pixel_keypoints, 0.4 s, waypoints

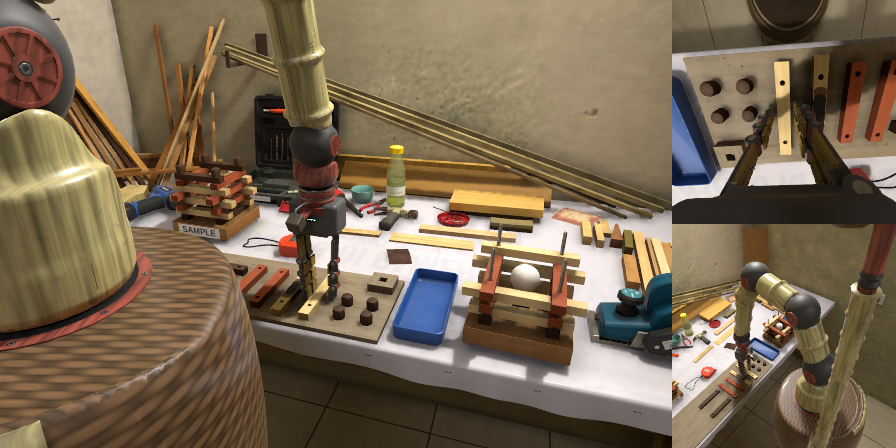R -29 120 907, 2 92 40, -93 -13 35, 33. Base. Camera 503, -3 -92 -40

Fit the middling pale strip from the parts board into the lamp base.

R481507498489595505479592492 B500500500
